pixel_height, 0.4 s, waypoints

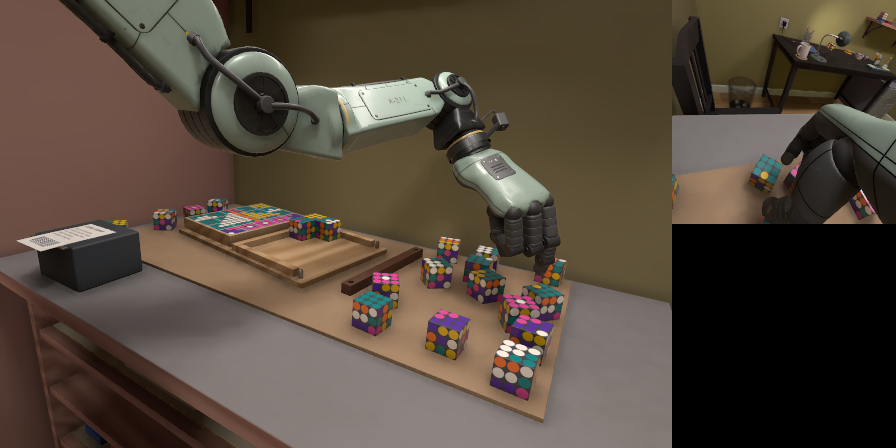R 286 203 564, 28 95 11, 35 1 -94, 30, tips 19 22 148, 20 90 150, 8 52 90, -13 49 79. Base. Camera 296, 1 28 96, 100 -4 0

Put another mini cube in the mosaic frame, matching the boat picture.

R544275069501508495499t501500500i500499500m500500500r500500500 B500500500
